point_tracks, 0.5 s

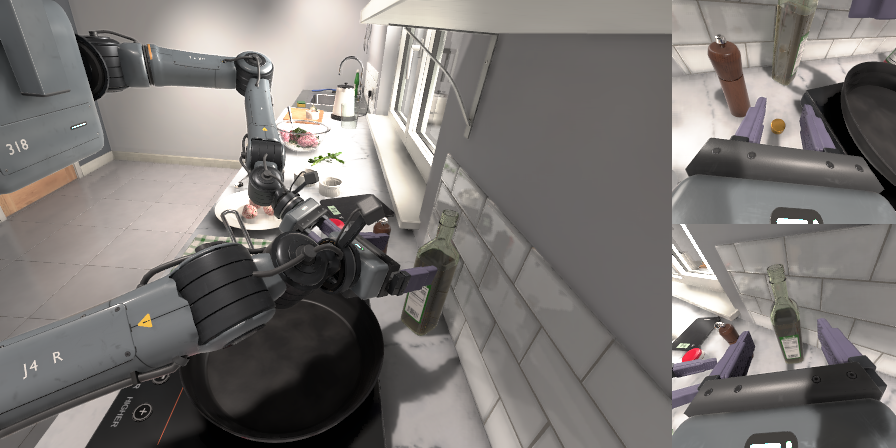R 103 53 497, 75 0 66, 59 45 -67, 89. L 5 52 670, 76 64 -11, -47 42 -77, 49. Base. Camera 492, 8 -86 -51
0: (344.9, 263.1, 0.417)
1: (377.4, 239.8, 0.533)
2: (428.9, 276.8, 0.460)
10: (294.5, 211.3, 0.683)
11: (329.2, 256.4, 0.644)
12: (344.5, 240.5, 0.697)
base: (0.000, 0.000, 0.000)

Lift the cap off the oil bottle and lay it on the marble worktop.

done
